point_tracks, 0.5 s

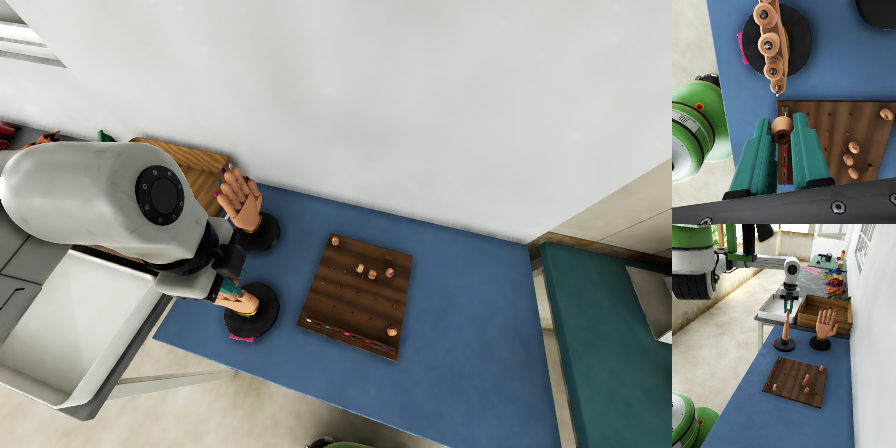R -167 92 363, 0 51 86, 11 -85 51, 18. Base. Head 10 59. Camera 1437, 0 -52 -86
0: (191.4, 249.4, 0.260)
1: (227.9, 291.5, 0.354)
2: (236.0, 268.5, 0.373)
base: (0.000, 0.000, 0.000)
head: (0.172, 1.029)

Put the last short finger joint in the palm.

0: (189.8, 258.3, 0.277)
1: (225.7, 293.8, 0.372)
2: (232.6, 276.4, 0.387)
head: (0.171, 1.028)
